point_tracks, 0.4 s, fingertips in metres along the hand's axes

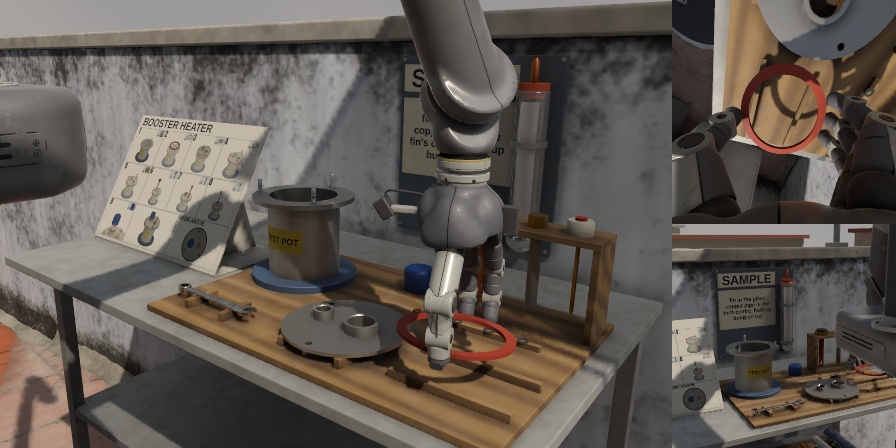R 143 121 727, 0 97 26, 41 -24 88, 112, tips 0 -70 176, 30 64 178, 0 65 179, -30 63 178. Base. Camera 385, 0 -97 -26
0: (458.5, 227.1, 0.696)
1: (439.1, 345.8, 0.670)
2: (465.6, 303.7, 0.785)
3 thumb: (0.000, -0.070, 0.176)
4 index: (0.030, 0.064, 0.178)
5 middle: (0.000, 0.065, 0.179)
6 ring: (-0.030, 0.063, 0.178)
base: (0.000, 0.000, 0.000)

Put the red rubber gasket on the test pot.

0: (413.5, 162.3, 0.757)
1: (398.1, 268.7, 0.731)
2: (420.5, 240.1, 0.847)
3 thumb: (0.000, -0.068, 0.177)
4 index: (0.030, 0.063, 0.178)
5 middle: (0.000, 0.064, 0.179)
